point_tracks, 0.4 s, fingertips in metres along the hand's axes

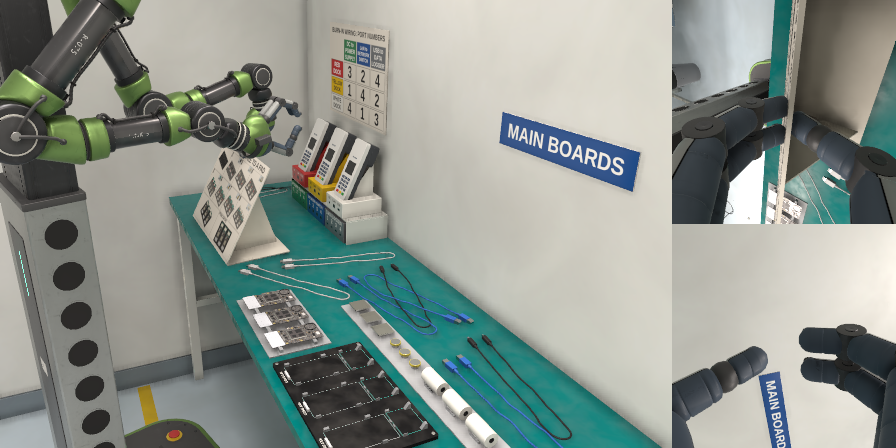R -82 -233 1346, 79 -40 47, -15 -87 -48, 21, tips 0 -20 129, 12 18 130, -12 18 130. L -278 -214 1843, -45 88 14, 79 32 52, 0, tips 0 11 144, 12 -4 145, -12 -4 145. Base. Camera 1557, 0 -93 -38
0: (252.4, 136.3, 1.289)
1: (300.0, 127.0, 1.355)
2: (296.7, 109.7, 1.336)
3 thumb: (0.000, -0.020, 0.129)
4 index: (0.012, 0.018, 0.130)
5 middle: (-0.012, 0.018, 0.130)
10: (260.8, 116.9, 1.826)
11: (246.8, 153.9, 1.848)
12: (241.1, 151.5, 1.838)
13 thumb: (0.000, 0.011, 0.144)
14 index: (0.012, -0.004, 0.145)
15 middle: (-0.012, -0.004, 0.145)
base: (0.000, 0.000, 0.000)

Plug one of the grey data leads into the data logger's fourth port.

0: (252.5, 136.3, 1.289)
1: (300.1, 127.0, 1.355)
2: (296.8, 109.7, 1.336)
3 thumb: (0.000, -0.019, 0.129)
10: (260.6, 117.4, 1.826)
11: (247.4, 154.8, 1.850)
12: (240.2, 151.7, 1.837)
13 thumb: (0.000, 0.015, 0.144)
14 index: (0.012, -0.008, 0.145)
15 middle: (-0.012, -0.008, 0.145)
